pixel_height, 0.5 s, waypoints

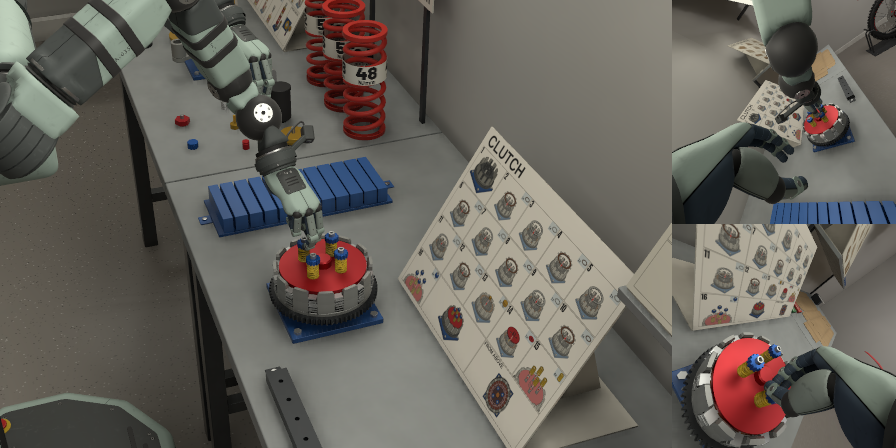R -55 932 1307, 4 100 -5, 54 -6 -84, 2, tips 23 36 101, 18 49 103, 4 52 105, -8 36 47. L -152 802 1535, 4 97 -26, -76 20 62, 29, tips 13 -18 105, 20 -60 105, 5 -60 106, -8 -34 55. Base. Camera 1054, -1 57 82, 100 1 0

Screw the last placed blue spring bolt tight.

R303238122500502501498t493513495i500490497m500487494r500500500 L248095253500500500499t500500500i500500500m500500500r500500499 B500500500
